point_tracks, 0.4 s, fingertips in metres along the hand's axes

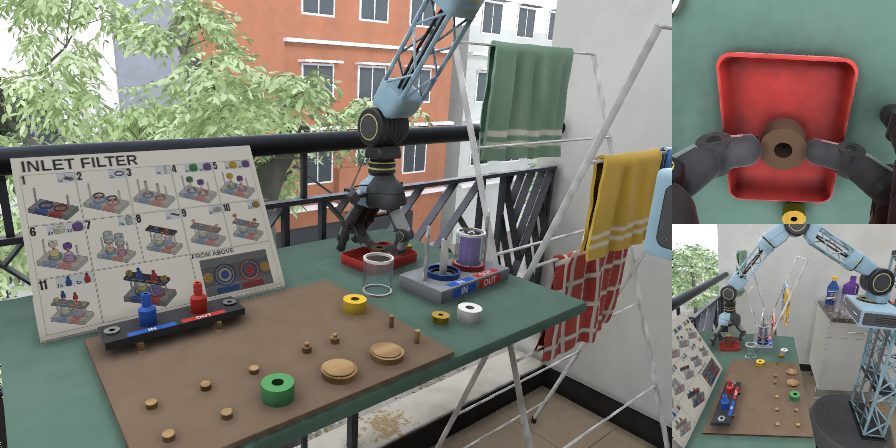R 98 60 1121, -1 96 27, -67 -20 72, 36, tips 0 -31 158, 30 95 176, 0 28 160, -30 108 170. Base. Camera 386, 2 -96 -27
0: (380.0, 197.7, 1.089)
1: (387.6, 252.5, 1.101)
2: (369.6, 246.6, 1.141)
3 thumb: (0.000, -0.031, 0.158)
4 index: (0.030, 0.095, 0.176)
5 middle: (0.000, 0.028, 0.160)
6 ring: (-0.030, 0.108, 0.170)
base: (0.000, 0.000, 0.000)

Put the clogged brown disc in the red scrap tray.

0: (379.5, 199.8, 1.090)
1: (384.7, 253.7, 1.108)
2: (371.4, 249.3, 1.137)
3 thumb: (0.000, -0.025, 0.156)
4 index: (0.030, 0.095, 0.177)
5 middle: (0.000, 0.018, 0.157)
